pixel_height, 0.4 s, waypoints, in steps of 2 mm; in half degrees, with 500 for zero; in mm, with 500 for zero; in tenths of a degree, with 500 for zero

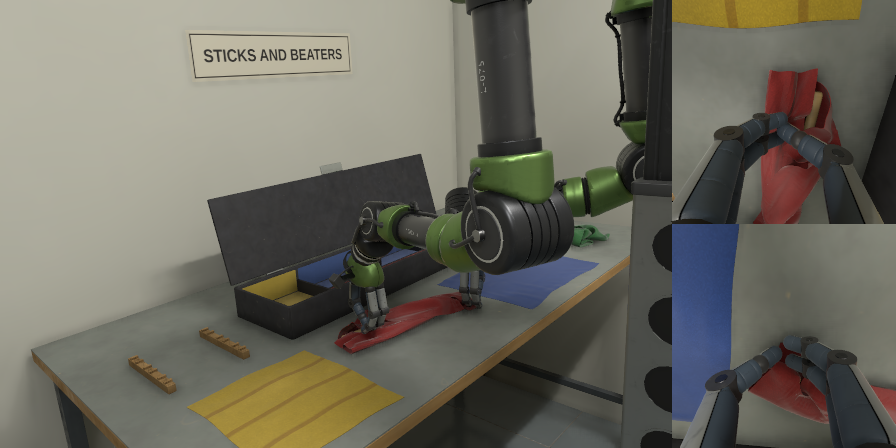R 278 478 1140, 0 100 0, -51 -1 -86, 2, tips 0 -11 145, 12 8 146, -12 8 146. L 27 455 999, 0 100 0, -60 0 80, 0, tips 0 1 143, 12 -5 145, -12 -5 145. Base. Camera 1295, -2 24 97, 100 8 0

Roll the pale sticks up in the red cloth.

R474300407500500500502t500499500i500501500m500501500 L369314431501498501501t500488493i500511495m500511495 B500500500
